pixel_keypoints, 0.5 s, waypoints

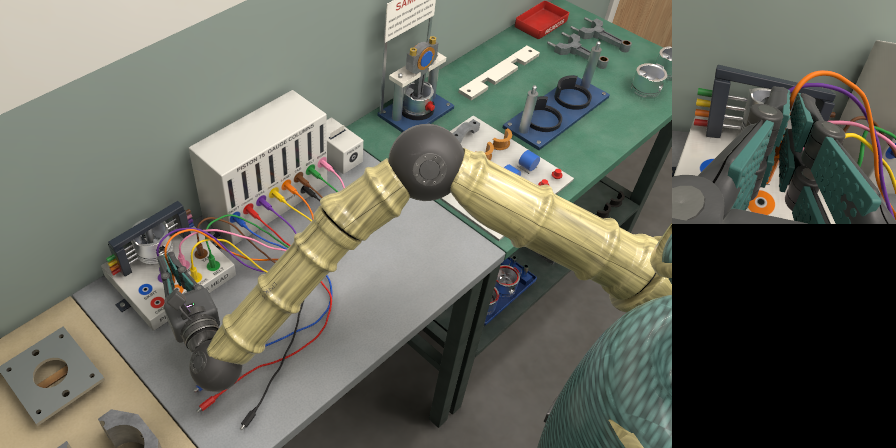R -307 82 1333, -47 -66 59, 88 -35 31, 5. Camera 1174, 0 -66 -75

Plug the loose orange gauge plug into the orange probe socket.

R358638505331569506341564504
